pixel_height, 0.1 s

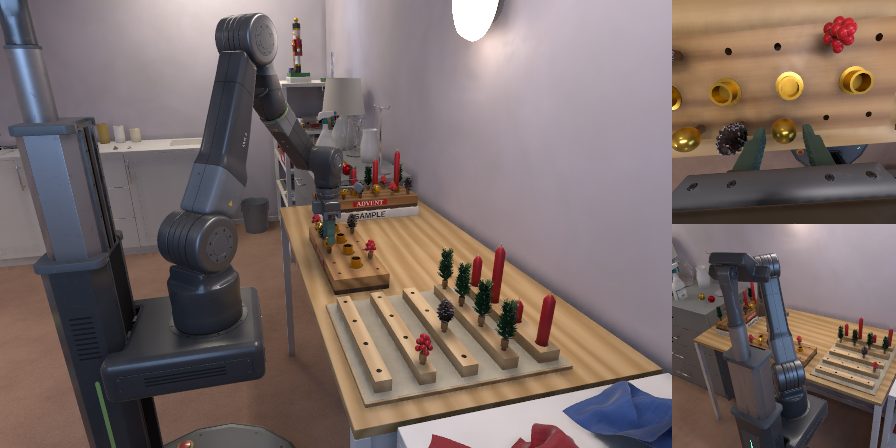R -26 451 1121, 0 100 0, 23 0 -97, 46. Base. Camera 550, 0 35 94, 100 1 0

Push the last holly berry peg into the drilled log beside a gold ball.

R329226130500500500500 B500500500
